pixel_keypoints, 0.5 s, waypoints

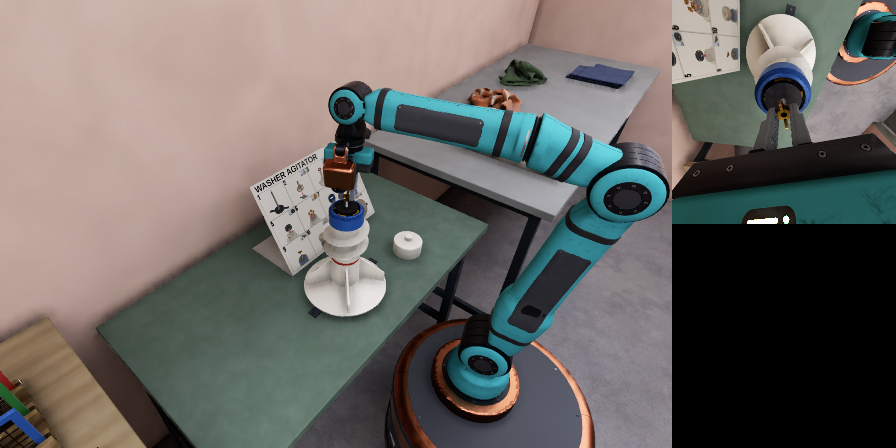R 27 -74 1009, -4 85 52, 97 16 -20, 17. Base. Camera 921, 0 -77 -64

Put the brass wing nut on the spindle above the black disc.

R512394510506459507514462511 B500500500
